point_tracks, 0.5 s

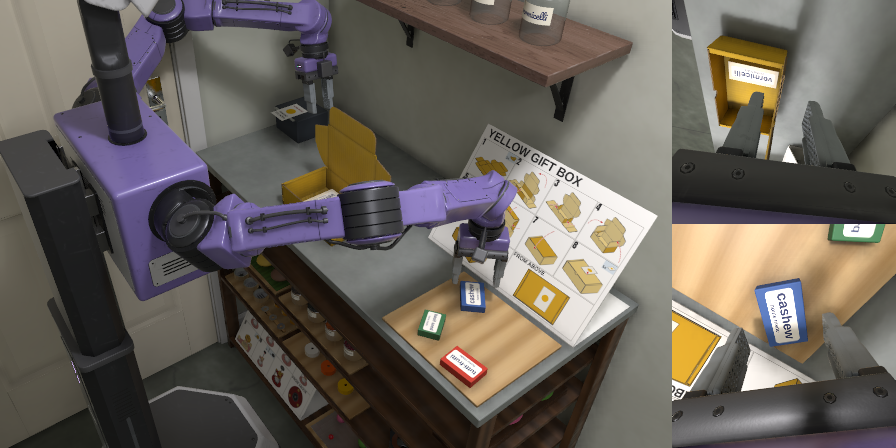R 290 110 1324, -1 79 62, -99 -8 9, 73. L -40 -294 1591, 8 90 44, 80 -32 51, 40. Base. Camera 980, 1 -78 -62
0: (483.7, 231.2, 1.250)
1: (497.7, 278.2, 1.320)
2: (452.2, 274.4, 1.328)
10: (314.3, 56.0, 1.538)
11: (328.7, 102.0, 1.606)
12: (309.2, 107.5, 1.575)
base: (0.000, 0.000, 0.000)

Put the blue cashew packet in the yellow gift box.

0: (480.6, 250.3, 1.280)
1: (494.6, 295.2, 1.350)
2: (450.1, 291.4, 1.359)
10: (314.6, 56.1, 1.538)
11: (328.9, 102.1, 1.606)
12: (309.4, 107.6, 1.575)
